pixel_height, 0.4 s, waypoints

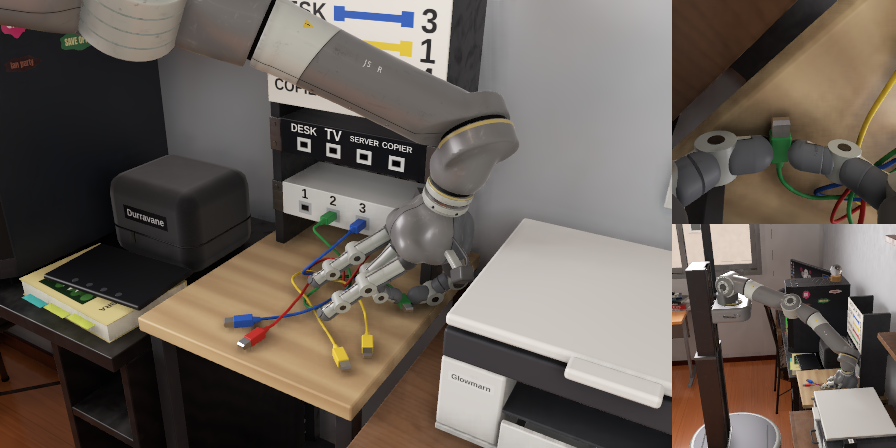R 95 487 759, -24 95 20, -95 -18 -27, 9, tips 0 -20 156, 30 119 162, 0 13 157, -30 120 161. Camera 495, 0 44 90, 100 0 0

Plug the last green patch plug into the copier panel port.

R400299010499500501491t500508497i500487509m500491496r500486509
